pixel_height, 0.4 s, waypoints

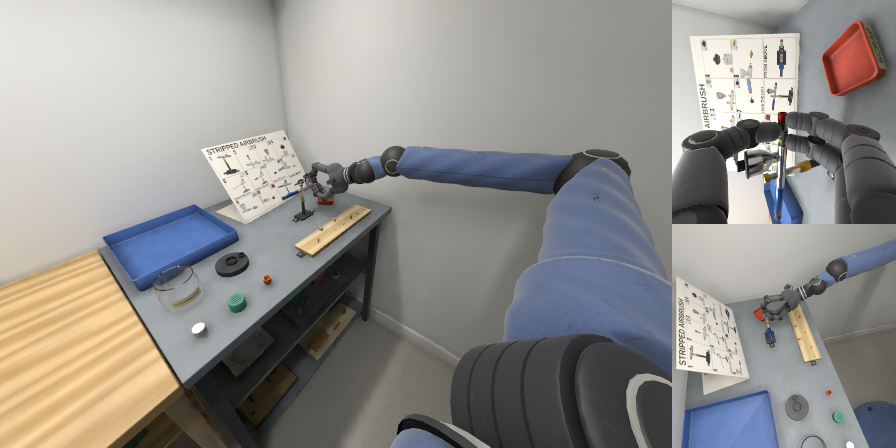R -91 353 847, -72 41 56, 32 91 -25, 5, tips 0 -16 158, 15 11 160, -15 13 160. Base. Camera 466, 0 54 84, 100 0 0

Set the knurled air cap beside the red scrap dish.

R317181113485505493495t500508496i500493496m500493497 B500500500
